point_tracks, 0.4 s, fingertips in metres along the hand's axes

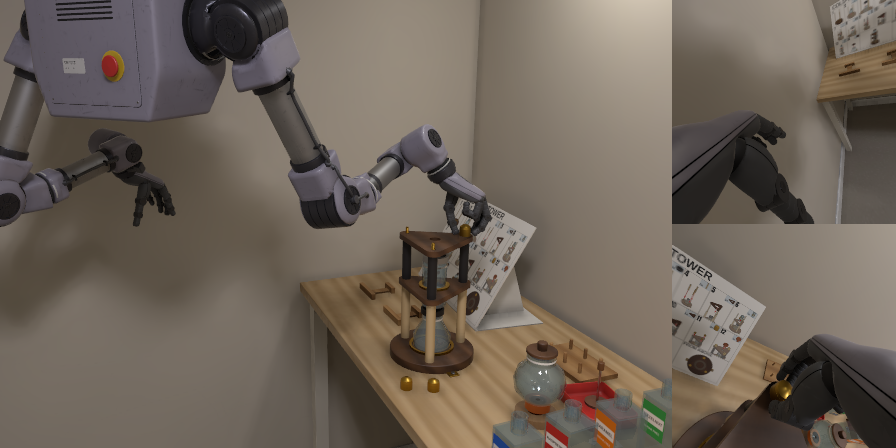R 293 11 1441, 1 97 26, 100 -2 4, 27, tips 15 26 124, 22 68 125, 5 68 125, -12 42 56, -28 39 51. L -466 -20 1614, 2 96 27, -47 25 -85, 96, tips 15 12 123, 26 -105 124, 5 -106 125, -16 -106 122, -40 -102 103. Base. Camera 706, -1 -96 -27
0: (466.3, 176.0, 1.410)
1: (453.5, 228.0, 1.440)
2: (474.0, 227.6, 1.442)
3 thumb: (0.015, 0.026, 0.124)
4 index: (0.022, 0.068, 0.125)
5 middle: (0.005, 0.068, 0.125)
6 ring: (-0.012, 0.042, 0.056)
7 little: (-0.028, 0.039, 0.051)
10: (147.9, 168.8, 1.581)
11: (135.8, 220.8, 1.565)
12: (168.3, 210.0, 1.663)
13 thumb: (0.015, 0.012, 0.123)
14 index: (0.026, -0.105, 0.124)
15 middle: (0.005, -0.106, 0.125)
16 ring: (-0.016, -0.106, 0.122)
17 little: (-0.040, -0.102, 0.103)
base: (0.000, 0.000, 0.000)

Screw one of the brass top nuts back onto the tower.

0: (465.9, 175.8, 1.408)
1: (459.0, 230.2, 1.420)
2: (467.8, 225.2, 1.459)
3 thumb: (0.015, 0.025, 0.124)
4 index: (0.022, 0.069, 0.125)
5 middle: (0.005, 0.069, 0.125)
6 ring: (-0.012, 0.040, 0.063)
7 little: (-0.027, 0.038, 0.057)
10: (148.0, 168.9, 1.581)
11: (135.9, 220.8, 1.565)
12: (168.4, 210.0, 1.663)
